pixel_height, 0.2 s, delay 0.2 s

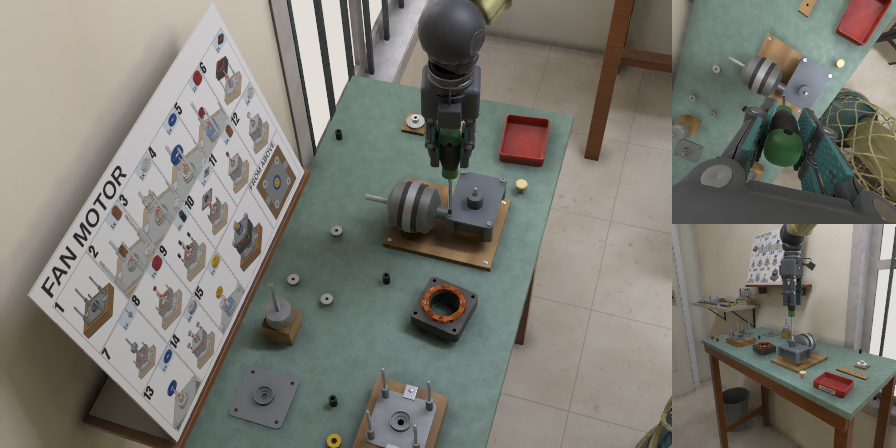R 74 1034 888, 0 100 0, 99 0 -12, 31. Camera 1278, -8 80 59, 100 9 0

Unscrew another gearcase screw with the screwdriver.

R448147243500403500489
